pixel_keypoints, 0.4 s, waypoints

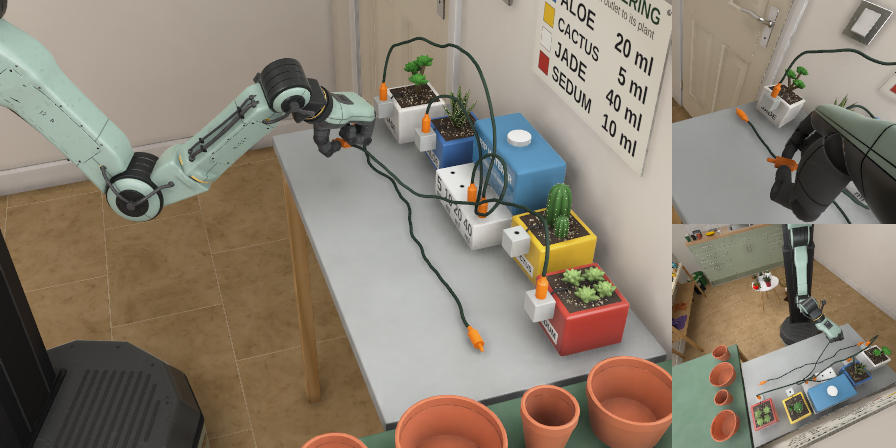R 15 -142 1552, 4 65 76, 80 -48 37, 1, tips 22 42 128, 25 70 130, 8 54 76, -14 52 68. Camera 907, -5 -79 -61

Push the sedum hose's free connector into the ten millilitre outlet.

R498285472519374454525367453t503520489i504481489m500500500r500500500
